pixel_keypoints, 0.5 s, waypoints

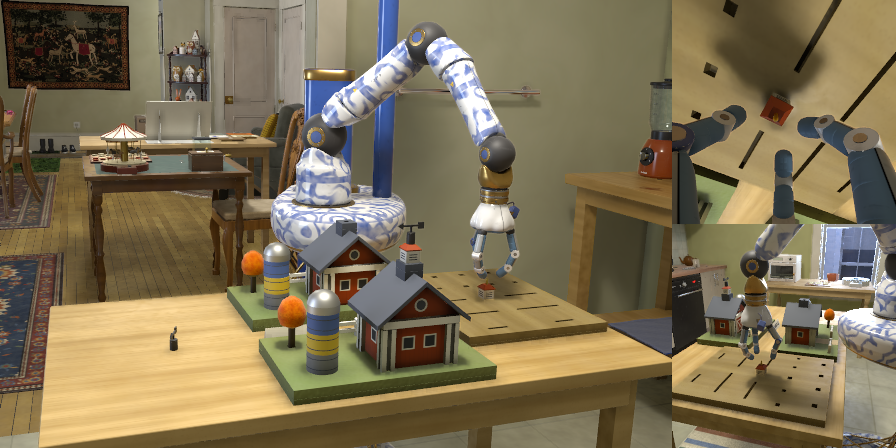R 330 99 1601, -2 98 21, 31 21 -93, 46, tips 0 -47 146, 20 11 146, -20 11 146. Base. Camera 488, 2 -98 -21

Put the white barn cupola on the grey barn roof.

R656489501645564499659575502t500505500i500499500m500500500 B500500500
